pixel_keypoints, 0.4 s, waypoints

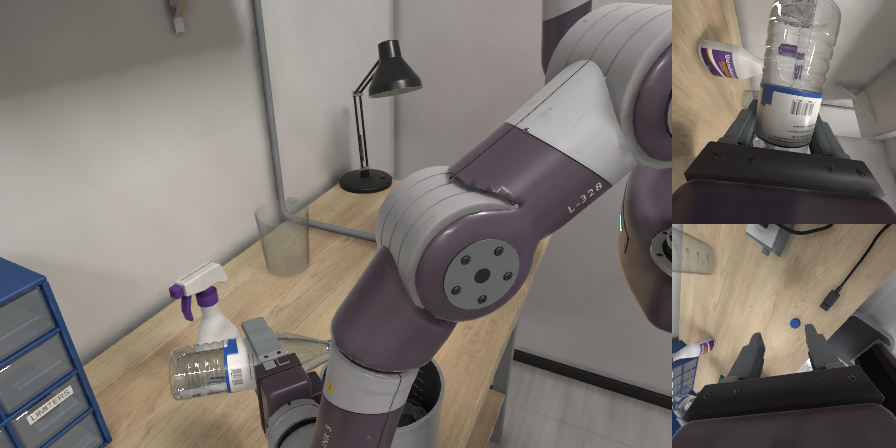R 276 -26 887, -35 74 57, 93 18 33, 58. L -100 162 620, -44 -41 80, -2 -89 -46, 65. Camera 1513, -6 -88 -47

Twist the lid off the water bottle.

R686397500631471500666484500 L457787499421645500422718495
